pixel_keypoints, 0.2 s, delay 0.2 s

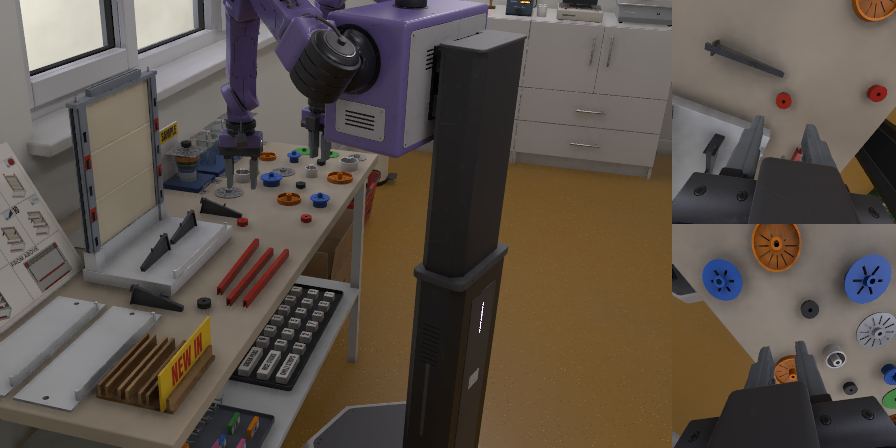R -44 -187 2008, -3 91 42, -82 -27 51, 27. L -223 -99 1774, -3 91 41, 100 5 -4, 46. Base. Camera 1521, 3 -91 -41

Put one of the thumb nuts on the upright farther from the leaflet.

R484330500 L405386509419454518393460500 B500500500
